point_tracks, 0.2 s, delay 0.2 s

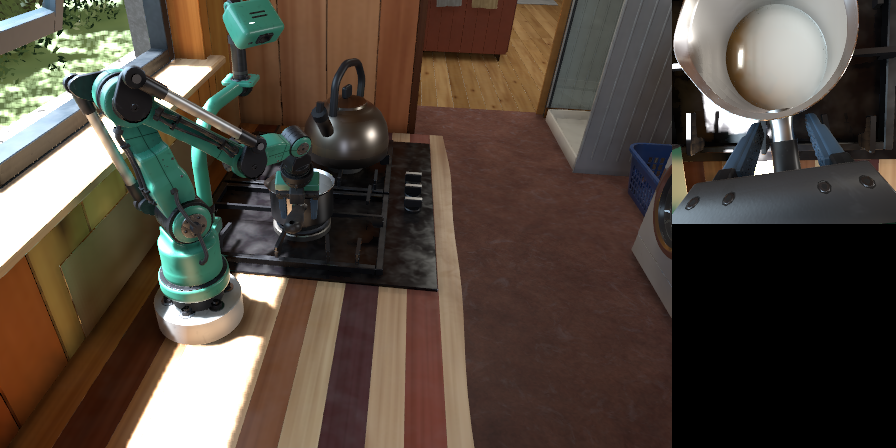R -71 -24 985, -2 63 78, 100 2 1, 46. Camera 1529, 1 -83 -56
0: (295.9, 166.0, 0.892)
1: (280.9, 210.3, 0.985)
2: (315.2, 211.1, 0.986)

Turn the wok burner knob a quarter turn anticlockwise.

0: (299.6, 136.3, 0.847)
1: (284.0, 186.4, 0.939)
2: (320.0, 186.0, 0.941)
